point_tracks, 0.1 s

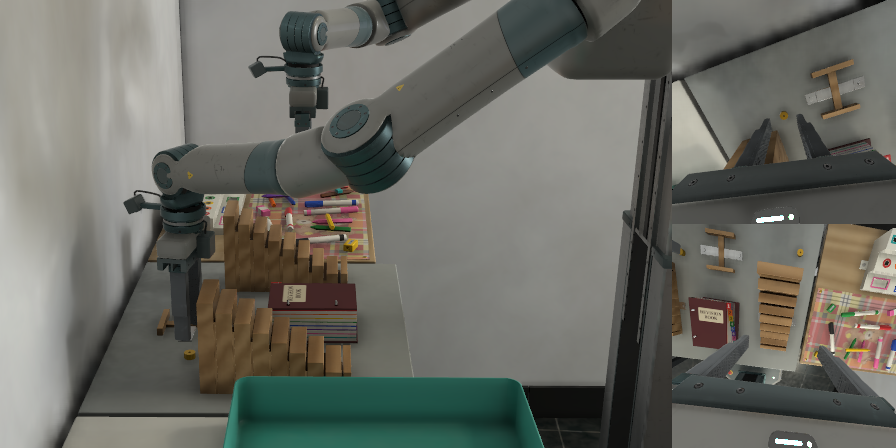R -60 -97 1862, -1 94 34, 0 -34 94, 128. L -236 161 1599, -1 94 34, 17 -34 93, 47. Base. Camera 760, 1 -94 -34
0: (302.7, 107.7, 1.821)
1: (301.7, 182.7, 1.793)
2: (304.0, 159.6, 1.932)
10: (184.3, 253.9, 1.558)
11: (193.8, 314.7, 1.630)
12: (180.8, 332.8, 1.568)
base: (0.000, 0.000, 0.000)

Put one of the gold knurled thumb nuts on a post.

0: (302.5, 107.7, 1.821)
1: (301.6, 182.8, 1.793)
2: (303.9, 159.6, 1.932)
10: (184.3, 253.9, 1.558)
11: (192.7, 316.5, 1.624)
12: (182.2, 331.0, 1.574)
